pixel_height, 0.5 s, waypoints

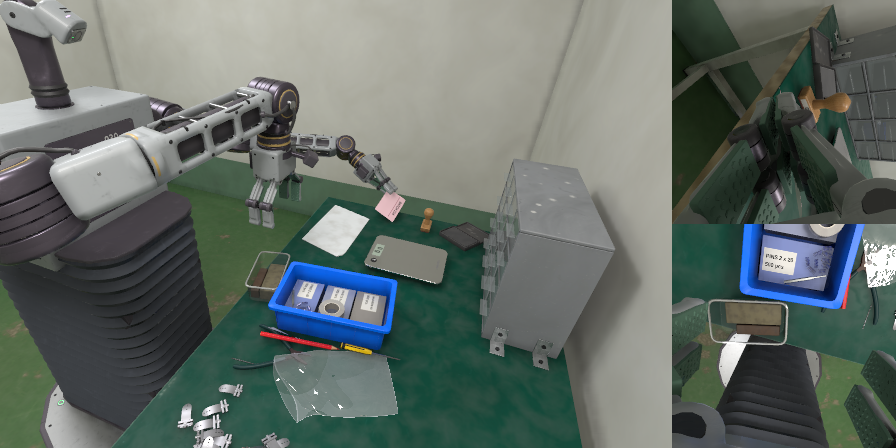R -107 402 688, 0 100 0, -35 0 -94, 112. L 224 600 1214, 72 47 -51, 38 -89 -27, 1. Camera 667, 2 53 85, 100 -5 0

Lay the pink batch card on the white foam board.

R276210266500500500500 L387189069500500500499
